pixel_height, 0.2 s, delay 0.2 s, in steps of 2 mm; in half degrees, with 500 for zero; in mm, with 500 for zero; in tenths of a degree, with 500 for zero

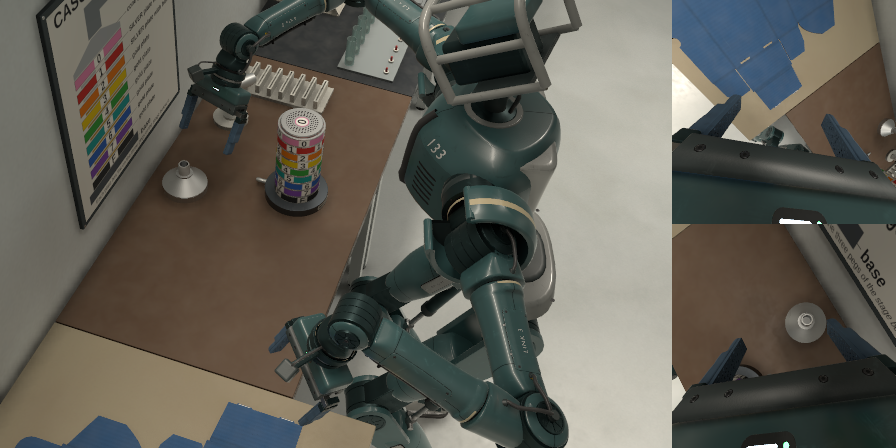R -163 1221 1314, -29 86 -41, -81 0 58, 110. L 31 1127 679, -36 93 9, -42 -25 87, 110. Base. Camera 2141, 6 74 66, 100 -9 0

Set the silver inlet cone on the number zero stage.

R195150436500528500500 L291381507
